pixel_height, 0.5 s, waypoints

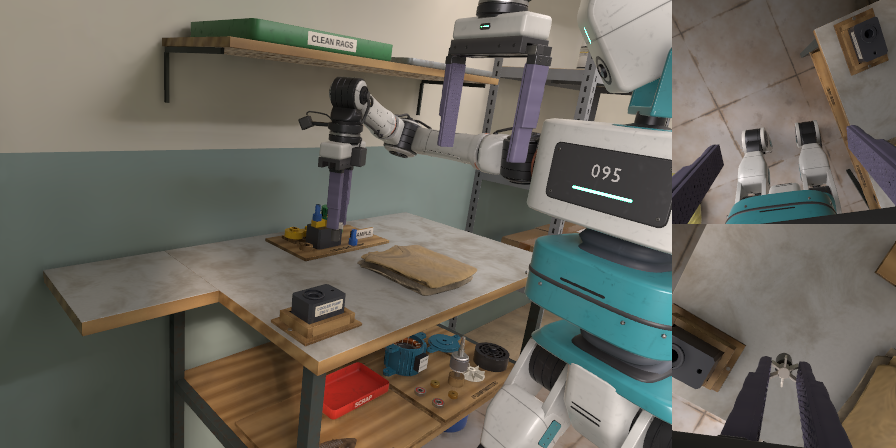R 26 269 969, 0 100 1, 41 -1 91, 27. L 205 60 674, 0 100 0, -46 0 89, 128. Base. Camera 431, 3 27 96, 100 -9 0

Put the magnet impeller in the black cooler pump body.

R317242163500487501473 L478144371500500500500 B500500500
